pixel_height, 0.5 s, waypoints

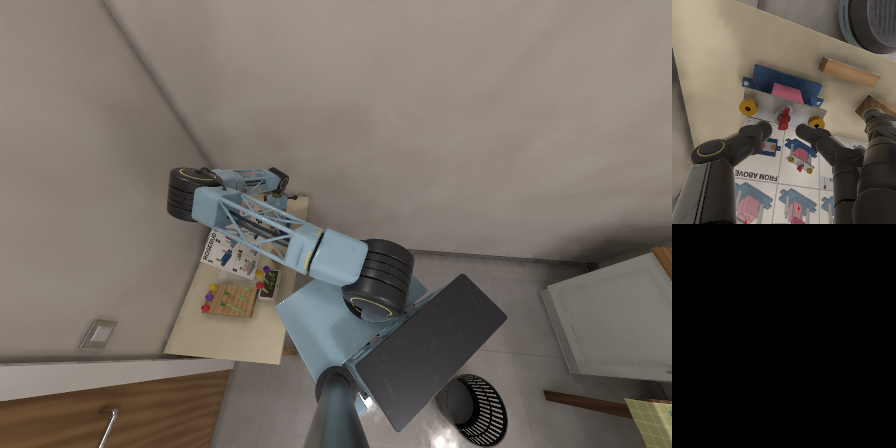R -322 1042 674, -20 98 -3, 15 0 -99, 31, tips 0 -28 175, 30 108 169, 0 26 178, -30 109 169. Base. Camera 1184, 0 86 50, 100 0 0

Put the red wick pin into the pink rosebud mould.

R276201243500500500519t500490500i500515488m500509500r500516489
